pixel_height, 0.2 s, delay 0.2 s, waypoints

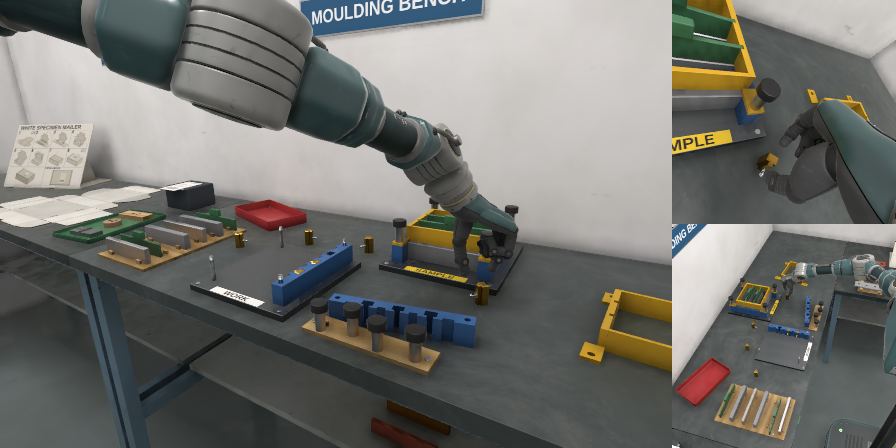R 229 278 616, 0 100 2, 97 -1 23, 19, tips 15 23 124, 15 71 125, 6 43 74, -10 40 66, -21 39 59. Base. Camera 347, -1 30 95, 100 3 0

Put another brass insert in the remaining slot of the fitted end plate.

R482271060500500499501t500500500i500500500m500501500r500500499l500500500 B501500500
